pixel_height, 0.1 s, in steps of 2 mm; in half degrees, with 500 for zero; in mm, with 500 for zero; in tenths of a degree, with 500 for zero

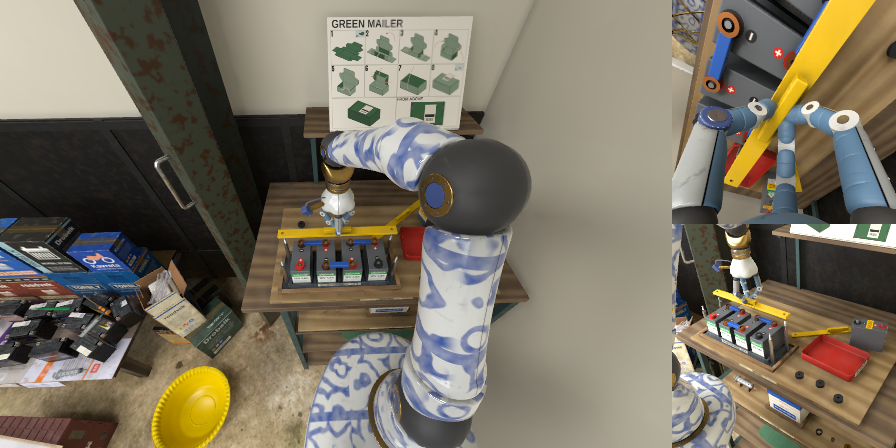R 5 525 464, 0 100 0, -4 0 100, 7, tips 0 -17 146, 7 7 142, -6 7 142. Base. Camera 1549, 0 74 67, 100 0 0

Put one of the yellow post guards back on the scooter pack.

R337228510499500500493t500512494i494494495m506494495 B500500500
